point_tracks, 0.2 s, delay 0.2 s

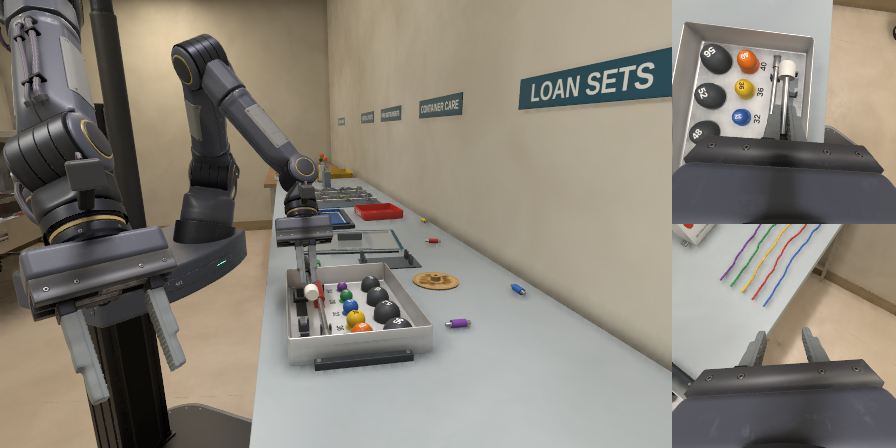R -168 124 332, 46 86 -24, -71 19 -68, 51. L -53 104 754, 12 93 -34, -99 7 -15, 9. Base. Camera 366, -3 -97 -24
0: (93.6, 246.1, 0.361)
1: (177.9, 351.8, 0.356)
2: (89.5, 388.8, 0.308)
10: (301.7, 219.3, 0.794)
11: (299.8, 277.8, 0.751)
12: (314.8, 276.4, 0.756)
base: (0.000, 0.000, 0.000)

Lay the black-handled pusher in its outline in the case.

0: (93.4, 246.3, 0.361)
1: (177.7, 352.2, 0.356)
2: (89.2, 389.1, 0.308)
10: (296.6, 238.3, 0.786)
11: (295.6, 298.2, 0.744)
12: (306.1, 297.3, 0.747)
